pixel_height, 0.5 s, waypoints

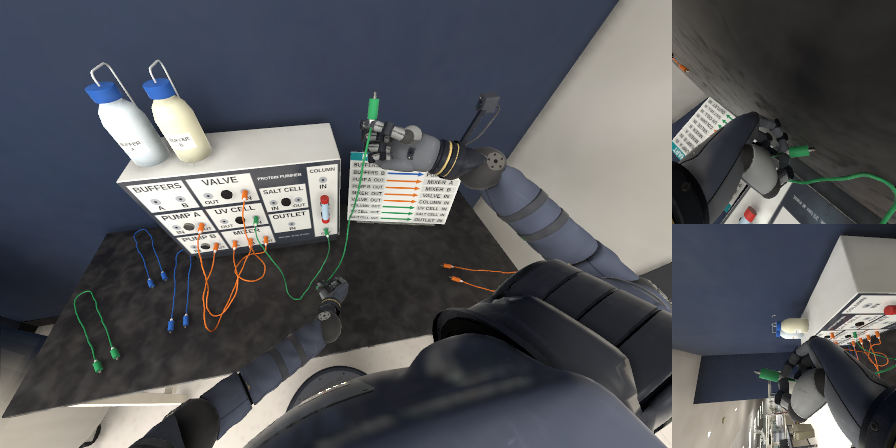R 47 179 344, -80 -50 -33, -55 38 75, 0, tips 17 36 107, 19 52 108, 7 44 65, -10 43 58, -22 41 53. L -39 729 333, -47 27 84, -79 -56 -27, 0, tips 18 -36 106, 22 -52 107, 6 -44 67, -10 -40 60, -21 -40 54. Base. Head -26 52. Camera 763, 0 78 62, 100 0 0

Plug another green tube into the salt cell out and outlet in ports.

R364124584500500499500t501505498i501495497m500500499r500499500l500500500 L324277042t501493497i499507496m500499497r500499497l500499498 B500500500
